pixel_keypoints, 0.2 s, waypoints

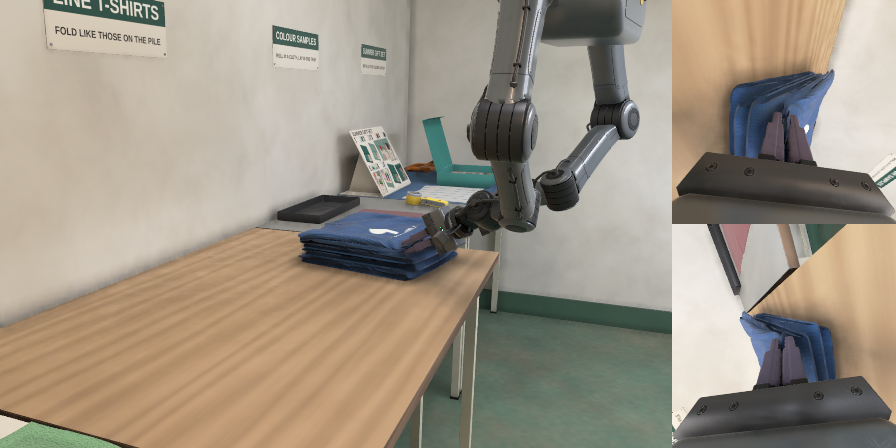R 307 11 1577, -69 37 62, 39 91 -11, 6. L 171 49 1399, -69 37 62, -39 -91 11, 9. Base. Camera 423, 0 -98 -21

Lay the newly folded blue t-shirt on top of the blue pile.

R656478500614493501621517499 L615502499569518501576544499 B500500500
